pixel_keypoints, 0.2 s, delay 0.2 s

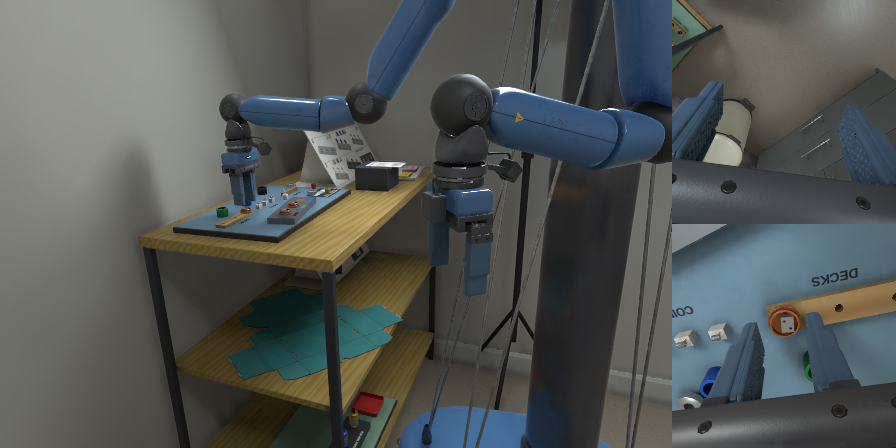R -234 -66 1174, 5 95 30, -41 29 -86, 36. L 167 65 636, 5 95 30, 24 28 -93, 94. Base. Camera 1200, -5 -95 -30

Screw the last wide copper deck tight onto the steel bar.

R404392500415458500402466500 L620443500 B500500500
